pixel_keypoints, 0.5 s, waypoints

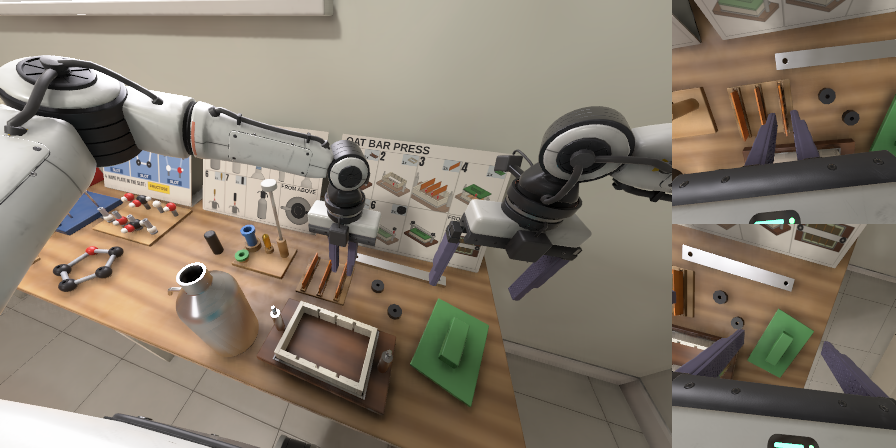R 250 108 405, 0 73 68, 98 14 -15, 128. L 16 100 519, 0 73 68, 96 20 -22, 24. Base. Head 12 43. Camera 501, 0 -73 -68

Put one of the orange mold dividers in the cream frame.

R671520500 L506528563514580554497573554
